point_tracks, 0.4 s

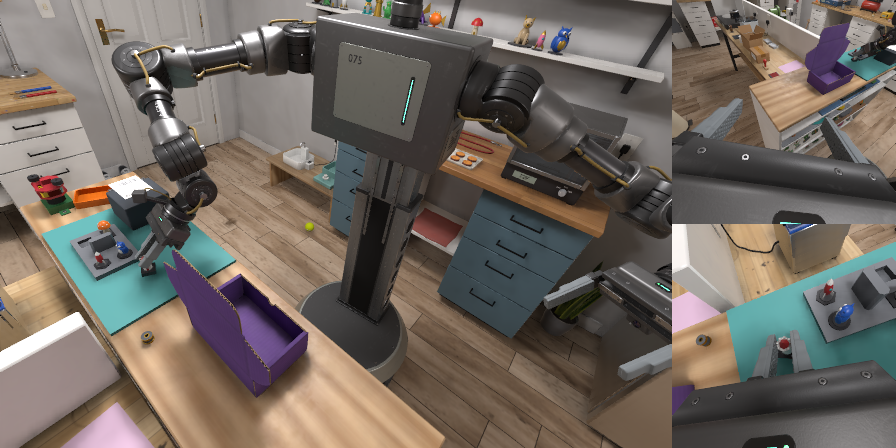R -441 80 736, -62 79 7, -63 -54 56, 19. L 343 146 437, -91 41 2, -20 -49 85, 110. Base. Camera 1510, 9 -77 -63
0: (173.2, 216.8, 0.727)
1: (145.4, 263.1, 0.725)
2: (140.5, 253.0, 0.747)
10: (668.7, 294.2, 0.435)
11: (549.8, 297.2, 0.492)
12: (633.8, 372.3, 0.382)
base: (0.000, 0.000, 0.000)

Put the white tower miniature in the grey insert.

0: (149.5, 187.7, 0.706)
1: (122.5, 236.6, 0.701)
2: (116.8, 228.2, 0.719)
10: (668.8, 294.1, 0.435)
11: (549.9, 297.1, 0.492)
12: (634.0, 372.1, 0.382)
